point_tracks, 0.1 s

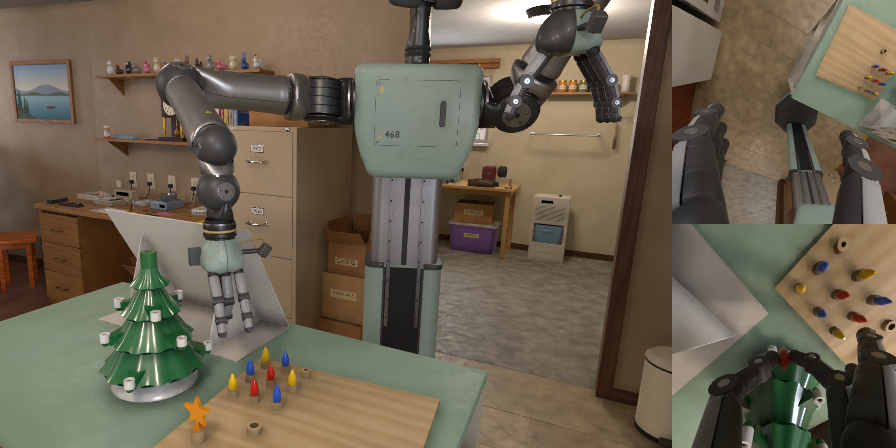R -213 169 891, 0 99 16, 47 14 -87, 9, tips 0 -15 144, 23 86 142, 0 12 146, -23 80 144. L 352 -178 744, -2 98 20, -100 -4 9, 126, tips 0 76 145, 23 -74 147, 0 -74 147, -23 -74 147. Base. Camera 471, 2 -98 -20
0: (219.7, 250.4, 0.872)
1: (220.1, 310.2, 0.904)
2: (224.2, 314.9, 0.879)
3: (0.000, -0.015, 0.144)
4: (0.023, 0.086, 0.142)
5: (0.000, 0.012, 0.146)
6: (-0.023, 0.080, 0.144)
10: (567.8, 29.3, 0.719)
11: (510.7, 109.3, 0.750)
12: (606.9, 111.2, 0.737)
13: (0.000, 0.076, 0.145)
14: (0.023, -0.074, 0.147)
15: (0.000, -0.074, 0.147)
16: (-0.023, -0.074, 0.147)
base: (0.000, 0.000, 0.000)

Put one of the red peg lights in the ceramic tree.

0: (205.4, 251.4, 0.878)
1: (206.4, 311.4, 0.906)
2: (208.8, 314.7, 0.889)
3: (0.000, -0.007, 0.142)
4: (0.023, 0.084, 0.142)
5: (0.000, 0.001, 0.141)
6: (-0.023, 0.077, 0.145)
10: (568.4, 29.7, 0.719)
11: (511.2, 109.6, 0.750)
12: (607.4, 111.7, 0.737)
